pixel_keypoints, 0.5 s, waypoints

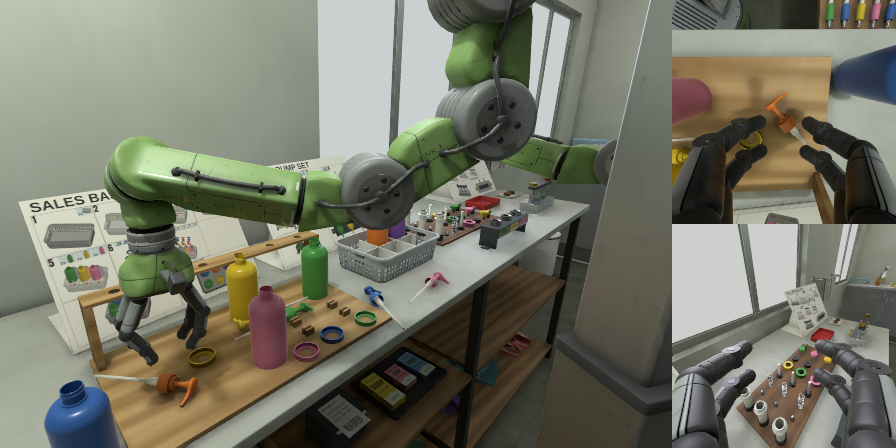R 351 -221 1101, 14 -7 99, 99 4 -14, 68, tips 18 -42 147, 18 42 147, -18 42 146, -18 -42 147. L -251 177 544, 0 96 27, -75 18 -64, 38, tips 19 27 147, 18 -27 147, -18 -27 147, -18 27 146. Base. Camera 1276, 0 -95 -31

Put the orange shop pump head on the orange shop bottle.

R622381500598389500632390499i500501500m500500500r500500500 L312586511322713496347676526t500500500i500500500m500500500r500500500 B500500500
